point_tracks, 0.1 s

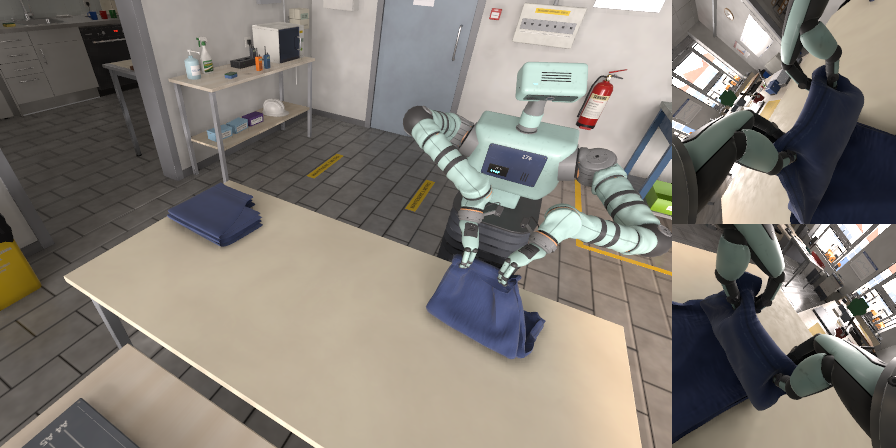R 358 105 956, -5 80 60, -25 57 -78, 2, tips 13 38 101, 16 53 105, 4 52 105. L 448 147 906, -19 84 51, 82 -15 55, 3, tips 14 -36 103, 17 -52 105, 4 -51 105. Base. Camera 811, 5 -80 -60
0: (476.1, 226.5, 0.884)
1: (463.0, 257.9, 0.965)
2: (463.3, 263.1, 0.948)
3: (0.013, 0.038, 0.101)
4: (0.016, 0.053, 0.105)
5: (0.004, 0.052, 0.105)
10: (526.2, 242.0, 0.844)
11: (506.9, 277.7, 0.912)
12: (502.1, 279.8, 0.899)
13: (0.014, -0.036, 0.103)
14: (0.017, -0.052, 0.105)
15: (0.004, -0.051, 0.105)
base: (0.000, 0.000, 0.000)

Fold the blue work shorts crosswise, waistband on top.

0: (476.0, 226.8, 0.886)
1: (463.0, 258.4, 0.966)
2: (463.3, 263.1, 0.950)
3: (0.018, 0.065, 0.084)
4: (0.017, 0.029, 0.094)
5: (0.004, 0.038, 0.099)
10: (526.4, 242.3, 0.847)
11: (506.6, 278.1, 0.913)
12: (502.5, 279.8, 0.902)
13: (0.018, -0.066, 0.083)
14: (0.017, -0.028, 0.093)
15: (0.004, -0.038, 0.099)
